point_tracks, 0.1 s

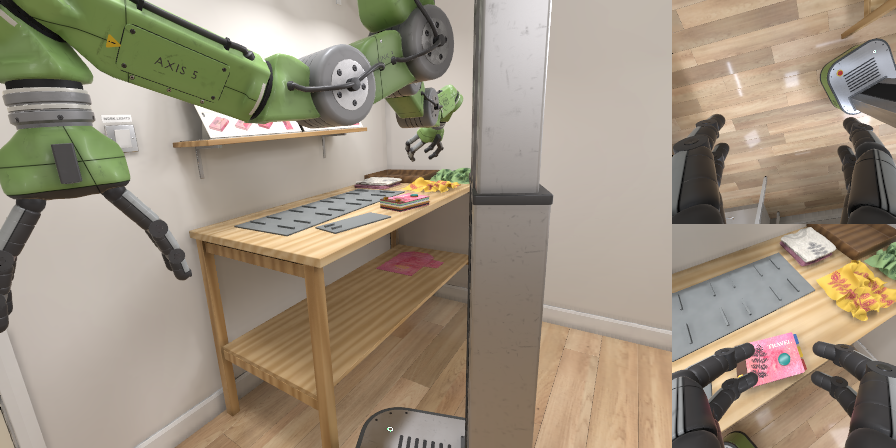R 321 -263 1391, -19 58 80, 93 -16 34, 60, tips 19 -38 139, 18 38 139, -18 38 139, -18 -38 139. L -232 59 353, 7 96 25, 79 -21 57, 126, tips 18 74 147, 18 -74 147, -18 -74 147, -18 74 147. Base. Camera 324, -7 -96 -25
0: (431.1, 130.1, 1.296)
1: (409.6, 155.5, 1.378)
2: (427.4, 153.5, 1.405)
3: (0.019, -0.038, 0.139)
4: (0.018, 0.038, 0.139)
5: (-0.018, 0.038, 0.139)
6: (-0.018, -0.038, 0.139)
10: (64.3, 159.4, 0.323)
11: (175.0, 263.1, 0.395)
12: (-2.7, 309.5, 0.311)
13: (0.018, 0.074, 0.147)
14: (0.018, -0.074, 0.147)
15: (-0.018, -0.074, 0.147)
16: (-0.018, 0.074, 0.147)
base: (0.000, 0.000, 0.000)

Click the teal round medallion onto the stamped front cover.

0: (430.9, 118.5, 1.286)
1: (409.3, 144.8, 1.368)
2: (427.1, 143.1, 1.395)
5: (-0.018, 0.038, 0.138)
6: (-0.018, -0.039, 0.139)
10: (64.1, 159.6, 0.323)
11: (174.9, 263.1, 0.395)
12: (-2.7, 309.8, 0.311)
